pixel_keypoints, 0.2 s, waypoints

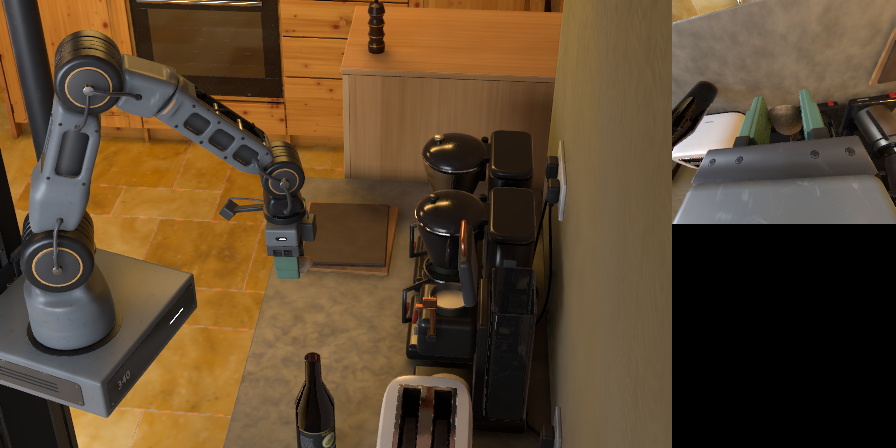R -77 65 1885, 6 81 59, 12 -59 80, 38. Camera 1377, -2 -81 -59

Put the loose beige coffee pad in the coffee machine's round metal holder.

R468450477468553479472524478
